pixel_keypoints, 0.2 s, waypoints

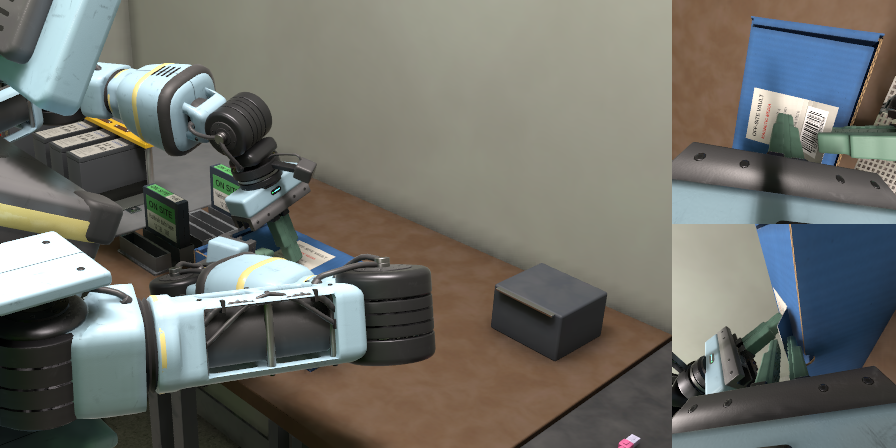R -103 53 1325, 40 -21 89, -14 95 29, 12. L -64 42 1364, 33 85 41, -68 51 -52, 0. Base. Camera 733, 2 -90 -43

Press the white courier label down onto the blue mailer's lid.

R374593491420542492417574492 L427441503449555502461542503 B500500500
